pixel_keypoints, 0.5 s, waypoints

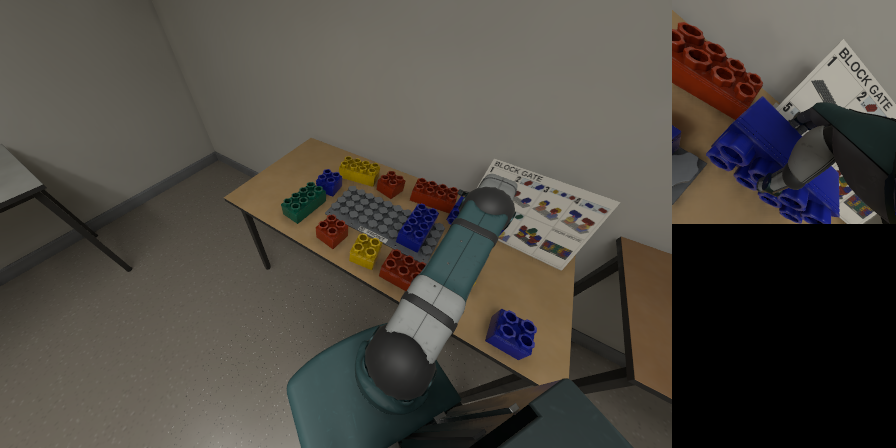R 570 -48 1015, 0 66 75, 62 -59 51, 68, tips 16 1 124, 21 91 126, 4 79 124. Base. Camera 856, 0 -66 -75

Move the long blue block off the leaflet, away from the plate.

R651429434633474443639459437t499524500i499488500m500494500
